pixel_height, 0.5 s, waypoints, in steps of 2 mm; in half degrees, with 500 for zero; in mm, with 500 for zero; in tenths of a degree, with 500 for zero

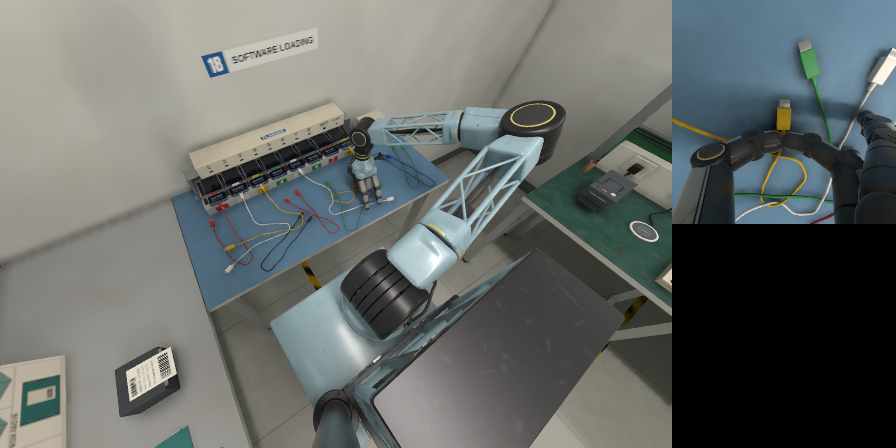R 109 821 701, 4 100 -7, 47 -8 -88, 0, tips 0 -12 158, 30 102 173, 0 7 161, -30 100 174. Base. Camera 1631, 0 85 53, 100 0 0

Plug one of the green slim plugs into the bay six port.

R359188405500500500515t500492500i500523484m500511499r500525483 B500500500
